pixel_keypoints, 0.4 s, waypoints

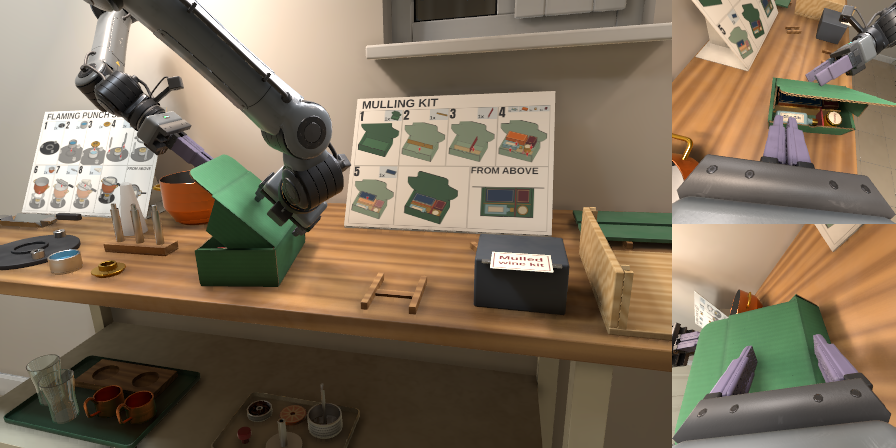R -98 -23 884, -31 19 93, 73 68 11, 80. L -258 -121 967, 78 63 4, -22 32 -92, 6. Base. Camera 336, -6 -95 -30

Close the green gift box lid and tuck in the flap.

R461455500424452500465508500 L328311449365392455371388449 B500500500
